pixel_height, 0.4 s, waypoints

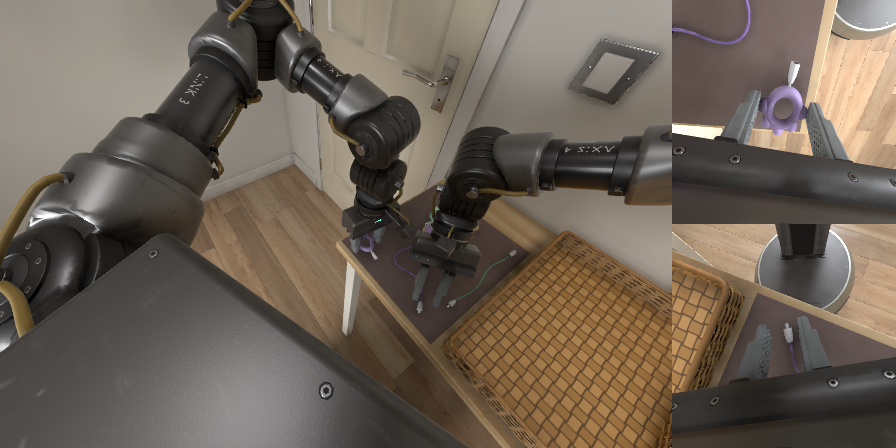R 179 478 190, -20 82 -54, -94 0 35, 29. L 71 490 326, 0 100 0, -89 0 -46, 50. Base. Camera 533, 0 79 61, 100 0 0

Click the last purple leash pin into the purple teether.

R421302017501497500500 L366241044500500500488
